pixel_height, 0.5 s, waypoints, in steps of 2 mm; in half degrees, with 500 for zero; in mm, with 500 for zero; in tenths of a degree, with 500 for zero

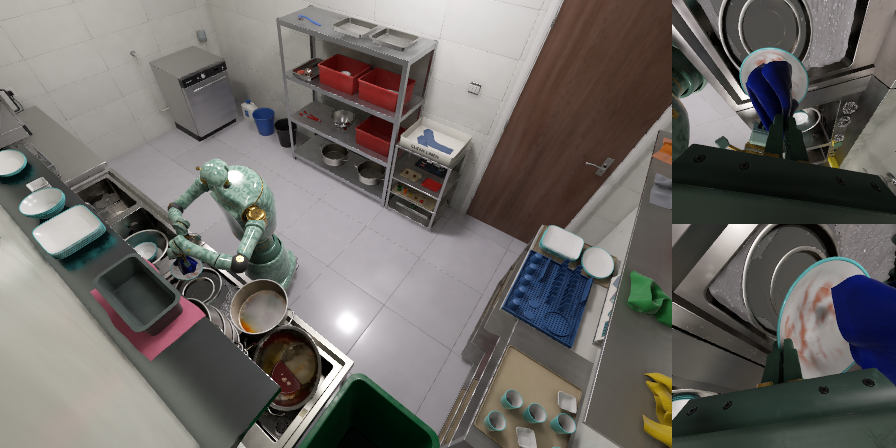R -874 1603 1085, -5 88 -46, 39 -41 -83, 2. L -812 1438 975, -37 90 24, -87 -24 -44, 5. Base. Camera 2499, 1 76 65, 100 -1 0

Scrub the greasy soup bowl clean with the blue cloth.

R185258448499500500498 L179257531500500500499 B500500500
